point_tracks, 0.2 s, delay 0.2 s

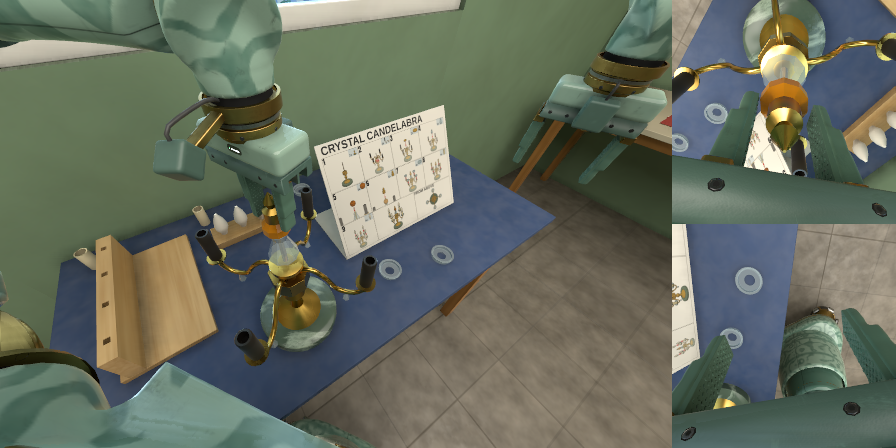R 361 -100 413, 0 67 74, 79 45 -41, 87. L -84 -14 328, 0 67 74, -84 -41 37, 40. Base. Head 21 48. Camera 561, 0 -67 -74
0: (610.3, 85.4, 0.324)
1: (516.2, 152.5, 0.435)
2: (590.1, 175.2, 0.391)
10: (248.5, 125.0, 0.239)
11: (255.6, 203.7, 0.339)
12: (289.1, 221.3, 0.317)
base: (0.000, 0.000, 0.000)
head: (0.363, 0.837)

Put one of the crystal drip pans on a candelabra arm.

0: (610.4, 85.5, 0.324)
1: (516.3, 152.5, 0.435)
2: (590.2, 175.3, 0.391)
10: (240.5, 95.4, 0.218)
11: (246.7, 191.9, 0.314)
12: (289.9, 201.7, 0.302)
